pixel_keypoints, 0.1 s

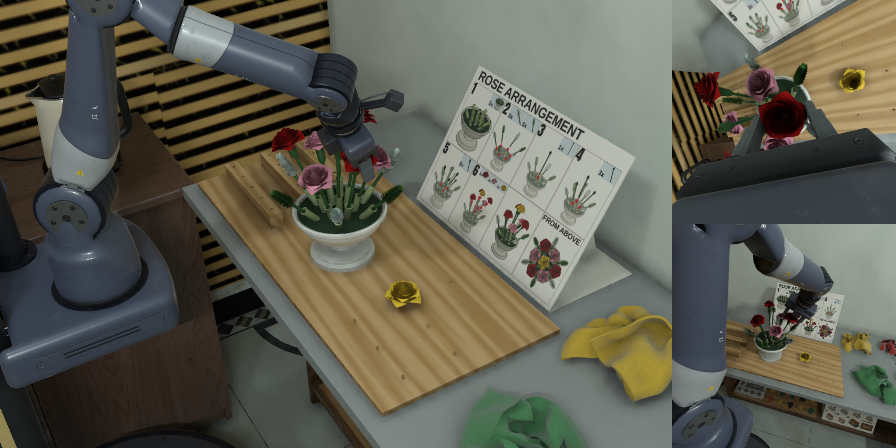R 37 -107 1443, 20 43 88, 47 74 -47, 59. Base. Camera 1841, -6 -81 -58

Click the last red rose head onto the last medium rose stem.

R507350504511385502530429505 B500500500
